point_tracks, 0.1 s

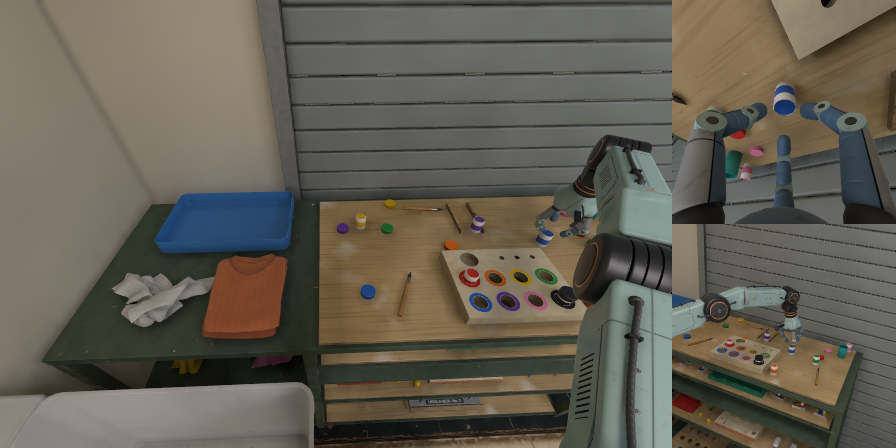R 612 5 773, 11 58 80, -55 -64 54, 44, tips 0 -31 146, 26 15 147, -26 15 146. Base. Camera 622, 0 -73 -69
0: (578.4, 196.6, 0.676)
1: (564.2, 232.2, 0.755)
2: (542.0, 217.6, 0.790)
3: (0.000, -0.031, 0.146)
4: (0.026, 0.015, 0.147)
5: (-0.026, 0.015, 0.146)
base: (0.000, 0.000, 0.000)

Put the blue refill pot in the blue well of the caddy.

0: (576.9, 198.5, 0.680)
1: (562.9, 233.8, 0.760)
2: (540.9, 219.1, 0.794)
4: (0.025, 0.015, 0.146)
